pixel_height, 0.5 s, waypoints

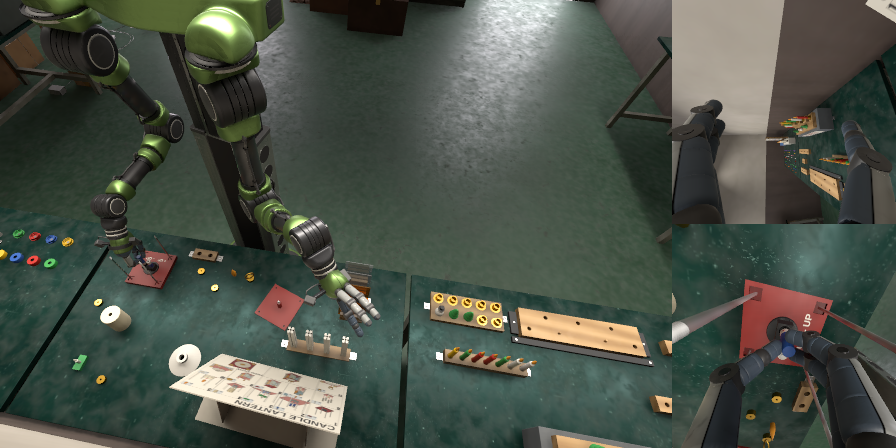R -668 1079 608, -1 100 7, -14 -7 99, 3, tips 0 -10 145, 12 10 146, -12 11 146. L 84 766 268, 59 14 -79, -8 99 12, 126, tips 0 75 145, 12 -74 147, -12 -74 147. Base. Camera 1176, 2 81 58, 100 -3 0

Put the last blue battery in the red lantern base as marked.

R139259084501500500497t500503499i500497498m500495498 L363324411500501500500i500500500 B500500500
